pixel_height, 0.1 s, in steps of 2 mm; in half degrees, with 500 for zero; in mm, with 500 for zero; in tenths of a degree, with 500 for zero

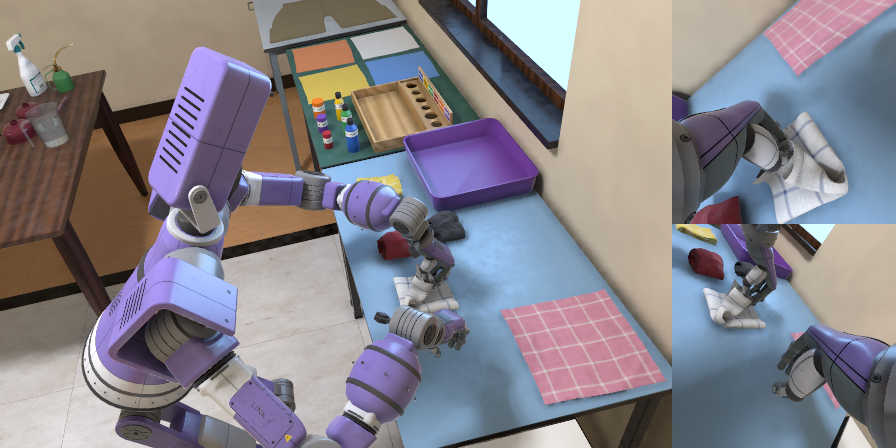R 94 1025 734, 2 100 2, 67 -3 74, 20, tips 15 29 125, 21 64 125, 4 64 125, -13 65 122. L 95 1068 957, -30 95 -5, -94 -31 -14, 0, tips 16 -41 123, 21 -55 125, 4 -55 125, -12 -50 122. Base. Camera 1876, -9 66 75, 99 13 0

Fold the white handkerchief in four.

Rt500500500i500500500m500500500r500500500 L429282404500499501500t501490496i500507497m501503499r500499500 B500500500
